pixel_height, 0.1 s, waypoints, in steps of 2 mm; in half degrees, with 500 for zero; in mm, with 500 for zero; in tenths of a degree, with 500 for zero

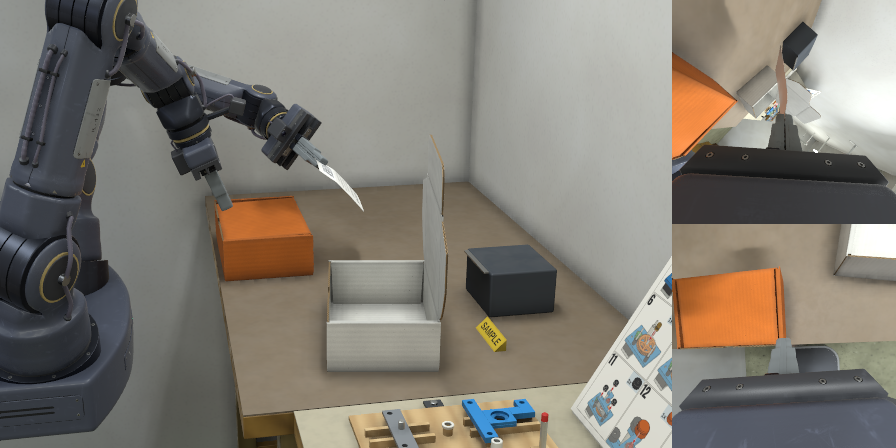R -188 461 1476, 35 93 14, 21 7 -97, 0. L -32 428 1615, 55 29 -78, 59 -80 13, 0. Base. Camera 1459, 0 32 95, 100 0 0

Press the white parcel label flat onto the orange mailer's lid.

R277201494506497536501 L264160513500504498500 B500500500
